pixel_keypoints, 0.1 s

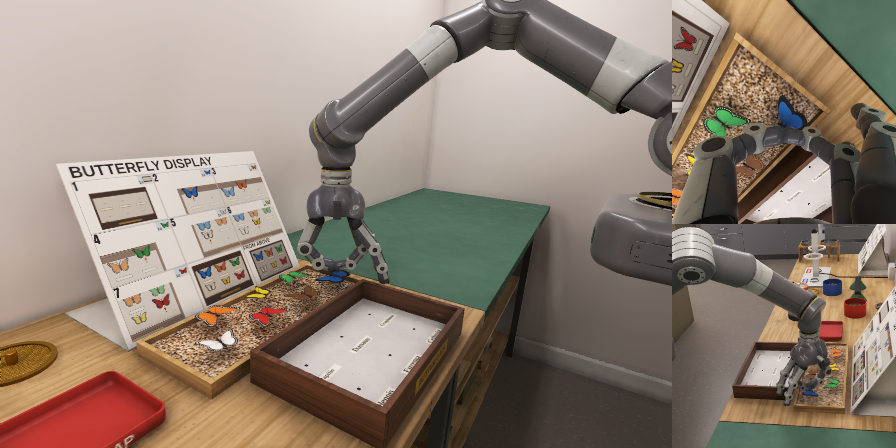R -3 92 813, -2 97 26, 100 0 5, 0, tips 0 -10 158, 30 95 175, 0 6 160, -30 95 175. Base. Camera 1156, 5 -96 -26

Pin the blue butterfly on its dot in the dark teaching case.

R499472496t500507496i500500500m500489494r500500500 B500500500
